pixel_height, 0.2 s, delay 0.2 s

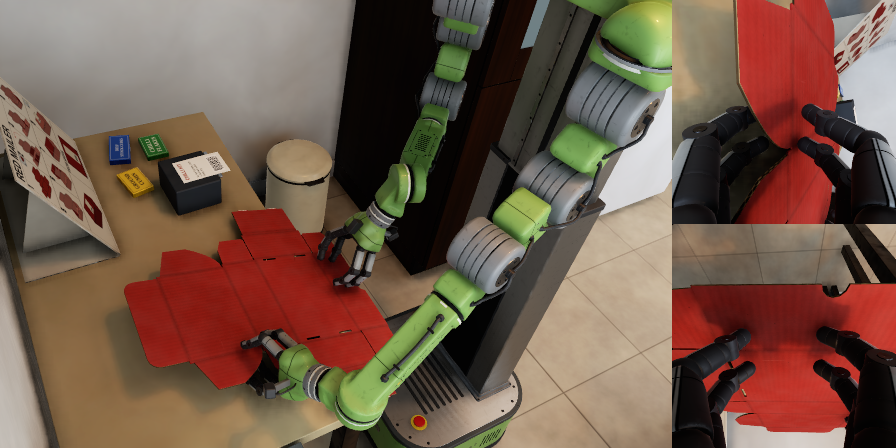R 113 1051 928, -49 84 -23, 45 2 -89, 60, tips 18 -38 147, 18 38 147, -18 38 147, -18 -38 147. L -42 1016 670, -72 41 56, -6 -84 55, 30, tips 19 23 146, 18 -23 146, -18 -23 146, -18 22 147. Base. Camera 1062, 8 70 71, 99 -11 0

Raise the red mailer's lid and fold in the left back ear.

R335264022500500500501i500500500m500500500r500500500 L255351054499502502499t500500500i500500501m500500501r500500500 B500500500
